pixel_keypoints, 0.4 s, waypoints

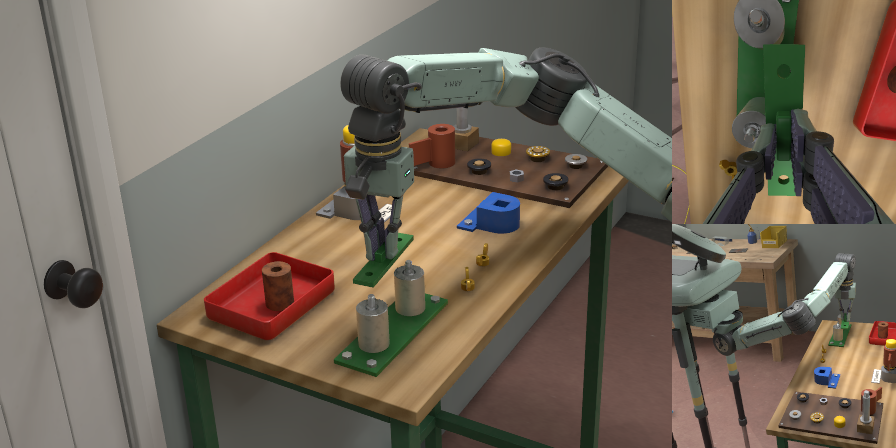R 68 29 1525, 7 88 47, -89 -16 42, 12. Base. Camera 867, -7 -88 -47

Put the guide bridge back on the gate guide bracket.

R548428468558545470545540468 B500500500
